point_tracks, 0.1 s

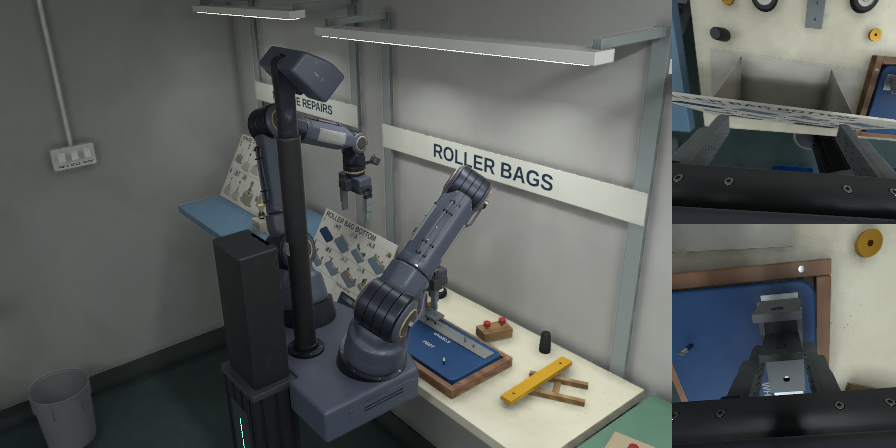R 264 244 1852, 6 92 39, 82 -26 51, 39. L 63 -40 1992, 5 92 38, 57 29 -77, 110. Base. Camera 1030, -6 -92 -38
0: (426.7, 270.4, 1.806)
1: (419.0, 310.9, 1.837)
2: (434.2, 304.2, 1.867)
10: (353.7, 173.3, 1.946)
11: (368.1, 216.0, 1.942)
12: (343.1, 204.6, 2.042)
base: (0.000, 0.000, 0.000)

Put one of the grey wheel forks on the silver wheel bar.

0: (426.9, 273.2, 1.808)
1: (420.7, 313.0, 1.843)
2: (433.1, 307.5, 1.867)
10: (353.6, 173.4, 1.946)
11: (368.1, 216.0, 1.942)
12: (343.1, 204.6, 2.042)
